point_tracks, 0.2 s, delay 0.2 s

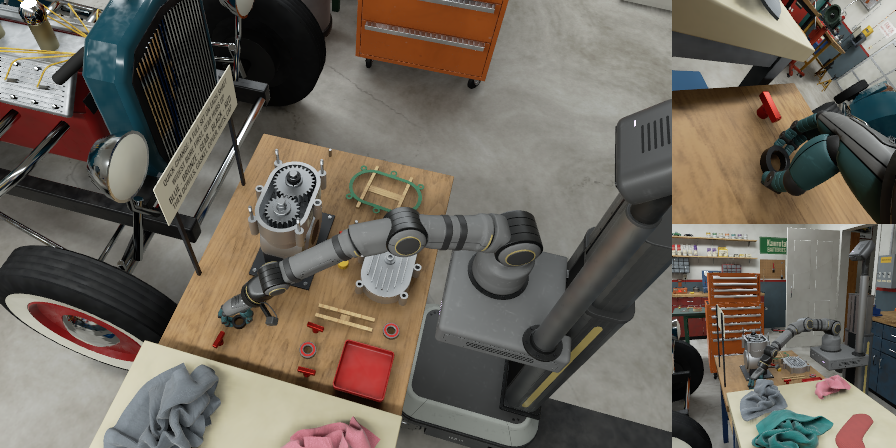R -247 246 1399, 0 57 82, -100 5 -4, 29, tips 13 17 104, 20 58 105, 5 59 105. Base. Camera 2028, 1 -56 -83
0: (230.3, 298.6, 1.300)
1: (247.3, 319.5, 1.400)
2: (227.9, 320.6, 1.398)
3: (0.013, 0.017, 0.104)
4: (0.020, 0.058, 0.105)
5: (0.005, 0.059, 0.105)
base: (0.000, 0.000, 0.000)

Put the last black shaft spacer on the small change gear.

0: (230.2, 281.4, 1.254)
1: (244.6, 304.6, 1.353)
2: (230.7, 305.0, 1.353)
3: (0.014, 0.034, 0.101)
4: (0.019, 0.050, 0.104)
5: (0.005, 0.051, 0.103)
